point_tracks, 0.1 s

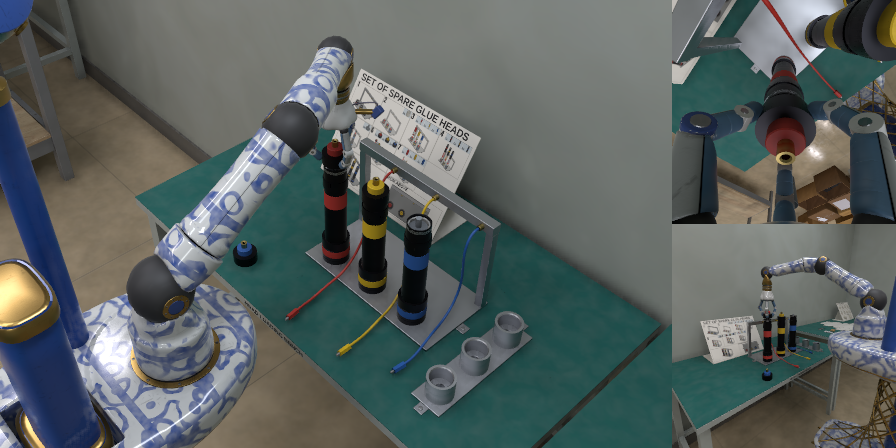R -1 -155 1770, 0 74 68, -53 57 -62, 52, tips 0 -32 146, 29 18 146, -30 19 146. Base. Camera 2132, 0 -73 -68
0: (334.6, 108.0, 1.689)
1: (343.3, 144.9, 1.793)
2: (326.0, 161.7, 1.748)
3: (0.000, -0.032, 0.146)
4: (0.029, 0.018, 0.146)
5: (-0.030, 0.019, 0.146)
base: (0.000, 0.000, 0.000)

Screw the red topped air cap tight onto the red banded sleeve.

0: (334.6, 109.9, 1.693)
1: (341.6, 148.2, 1.792)
2: (327.9, 161.6, 1.757)
3: (0.000, -0.007, 0.135)
4: (-0.004, 0.001, 0.128)
5: (0.004, 0.000, 0.129)
